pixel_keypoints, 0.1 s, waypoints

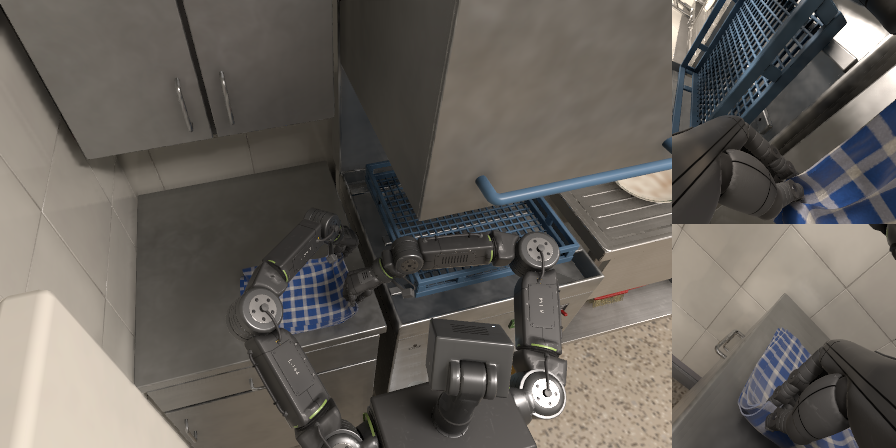R 46 200 1207, -18 64 75, -96 5 -27, 0, tips 11 29 105, 18 42 105, 3 42 107, -10 39 103, -23 40 92. L 16 85 1305, -22 55 80, -89 22 -40, 0, tips 15 -32 104, 18 -43 106, 3 -38 106, -11 -38 102, -24 -40 92. Camera 1188, -1 -65 -76

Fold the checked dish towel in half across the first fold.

R536582518528618518521619518t508543472i497477487m503483490r500499500l499501500 L522516515508550516515548515t504461474i497526485m502512492r501500500l500500500
